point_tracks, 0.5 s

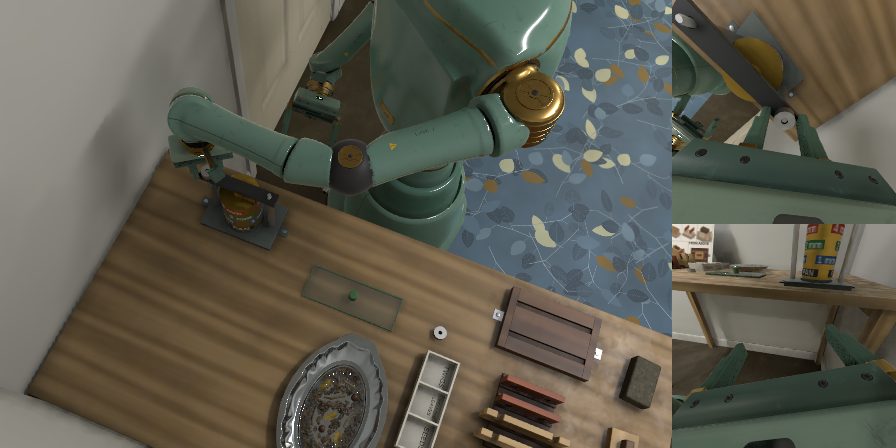R -71 -209 1513, -21 94 -27, -93 -27 -23, 110. L -260 -108 1234, -6 38 92, -97 20 -15, 37. Base. Camera 2083, 6 -39 -92
0: (317.0, 96.3, 1.546)
1: (331.0, 146.9, 1.528)
2: (281.6, 130.9, 1.498)
10: (198.2, 139.5, 1.124)
11: (192.5, 172.2, 1.230)
12: (220.7, 167.0, 1.239)
base: (0.000, 0.000, 0.000)

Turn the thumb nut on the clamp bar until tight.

0: (317.1, 96.3, 1.545)
1: (331.1, 147.0, 1.528)
2: (281.6, 131.0, 1.498)
10: (198.1, 139.0, 1.124)
11: (201.0, 178.2, 1.226)
12: (211.9, 160.9, 1.243)
